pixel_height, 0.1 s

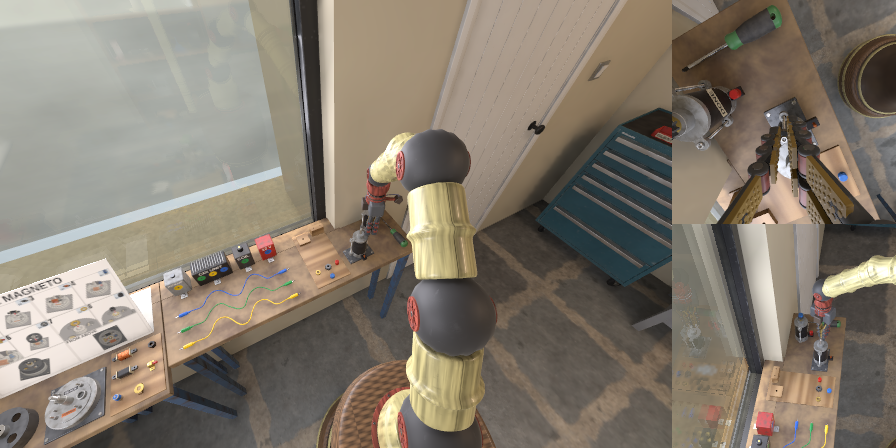R 138 814 661, -1 100 -1, 6 -1 -100, 9. Camera 952, 0 76 65, 100 0 0

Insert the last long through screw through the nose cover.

R370228138500500500509
